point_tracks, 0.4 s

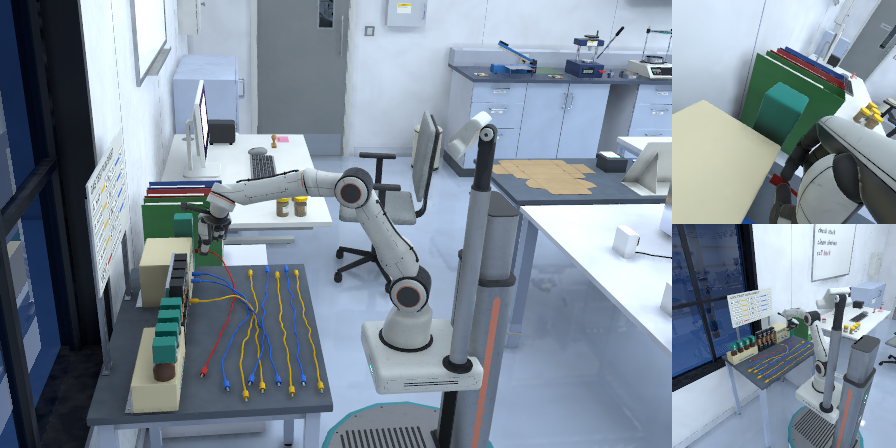R -453 96 2253, -23 91 34, -21 -39 89, 0, tips 24 54 155, 26 80 157, 9 65 89, -15 61 79, -32 60 72. Base. Camera 1109, 4 -92 -40
0: (206.5, 219.2, 2.212)
1: (200.6, 252.9, 2.245)
2: (200.4, 250.3, 2.262)
3: (0.024, 0.054, 0.155)
4: (0.026, 0.080, 0.157)
5: (0.009, 0.065, 0.089)
6: (-0.015, 0.061, 0.079)
7: (-0.032, 0.060, 0.072)
base: (0.000, 0.000, 0.000)

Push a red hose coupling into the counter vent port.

0: (202.4, 219.9, 2.205)
1: (196.0, 253.2, 2.241)
2: (197.0, 250.6, 2.260)
3: (0.028, 0.077, 0.141)
4: (0.031, 0.058, 0.143)
5: (0.010, 0.065, 0.089)
7: (-0.031, 0.060, 0.072)
